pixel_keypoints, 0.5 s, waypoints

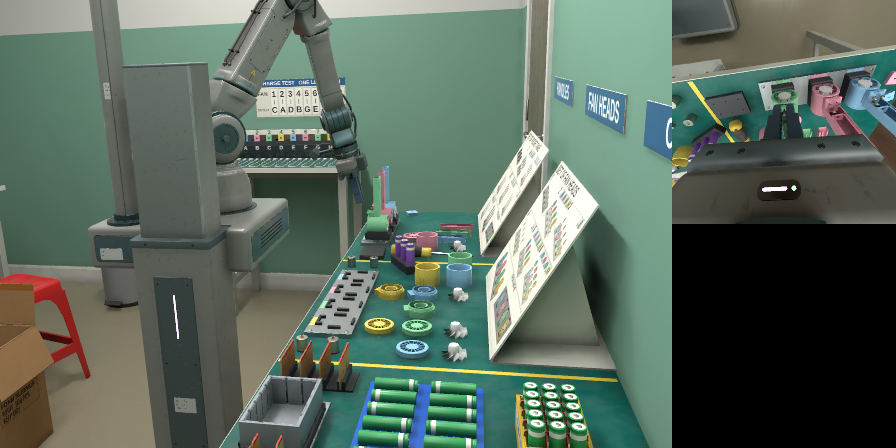R 64 -71 1748, 28 91 31, 20 -37 91, 6. Base. Camera 1285, -4 -97 -24

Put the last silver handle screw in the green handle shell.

R513404501525467504526463500 B500500500
